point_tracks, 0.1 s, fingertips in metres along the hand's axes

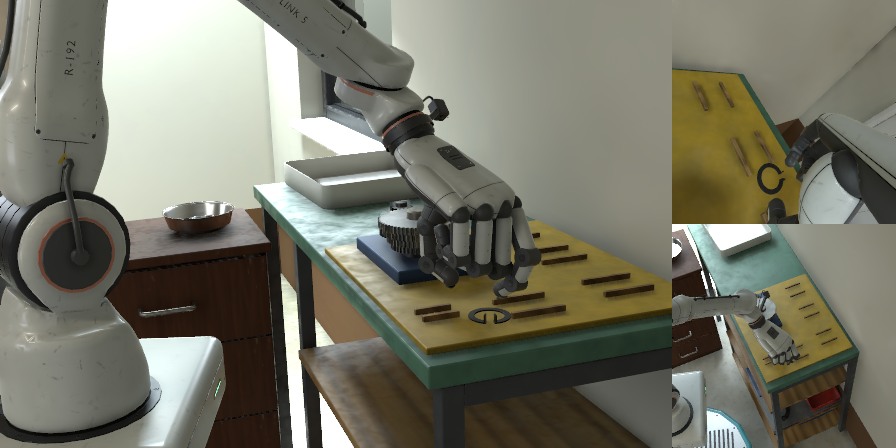R 170 80 1049, 4 97 25, 73 14 -67, 32, tips 22 29 160, 22 104 162, 9 62 105, -14 57 94, -30 56 85. Camera 399, -5 -96 -26
0: (473.9, 192.5, 1.019)
1: (456.5, 284.5, 1.066)
2: (492.3, 292.6, 1.031)
3 thumb: (0.022, 0.029, 0.160)
4 index: (0.022, 0.104, 0.162)
5 middle: (0.009, 0.062, 0.105)
6 ring: (-0.014, 0.057, 0.094)
7 little: (-0.030, 0.056, 0.085)

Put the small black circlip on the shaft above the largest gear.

0: (479.1, 199.0, 1.018)
1: (462.2, 290.1, 1.067)
2: (497.1, 299.1, 1.031)
4 index: (0.023, 0.104, 0.162)
